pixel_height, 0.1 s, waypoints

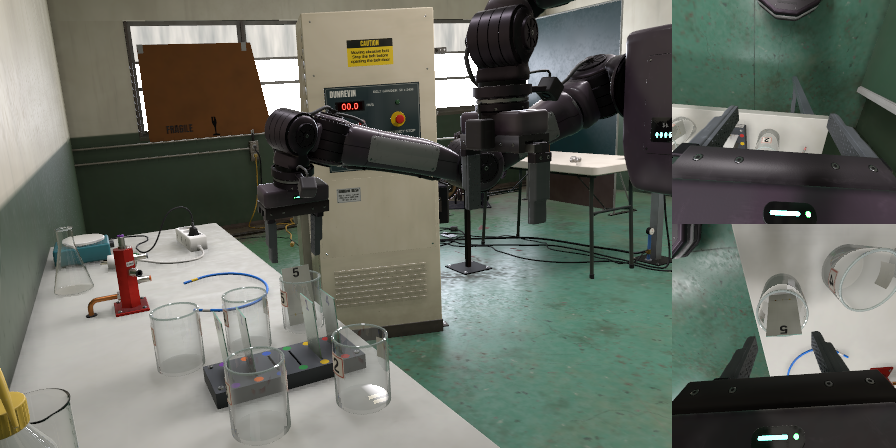R -88 242 913, -7 98 18, -91 0 -40, 66. L 205 143 693, 0 100 0, 41 0 -91, 110. Camera 375, -1 21 98, 100 7 0

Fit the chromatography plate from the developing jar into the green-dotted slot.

R294261112501499501500 L502206231500500500500
